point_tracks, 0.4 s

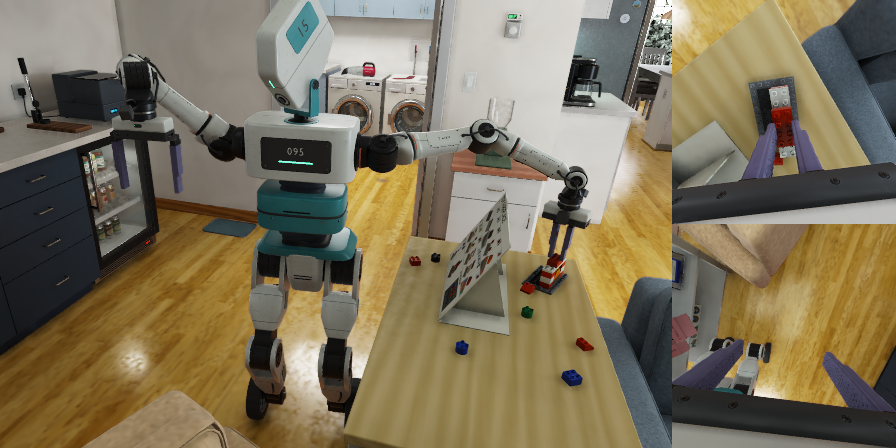R -453 -95 1192, -3 91 41, -99 -9 12, 128. L 706 99 1554, -2 91 41, 75 29 -59, 25. Base. Camera 812, 3 -91 -41
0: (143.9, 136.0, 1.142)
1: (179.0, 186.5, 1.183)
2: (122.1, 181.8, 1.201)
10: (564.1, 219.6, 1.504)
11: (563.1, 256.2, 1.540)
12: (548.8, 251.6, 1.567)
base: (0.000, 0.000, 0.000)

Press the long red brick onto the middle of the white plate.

0: (143.9, 136.1, 1.142)
1: (179.1, 186.6, 1.183)
2: (122.2, 181.9, 1.201)
10: (564.1, 219.6, 1.504)
11: (566.7, 257.3, 1.534)
12: (545.4, 250.5, 1.574)
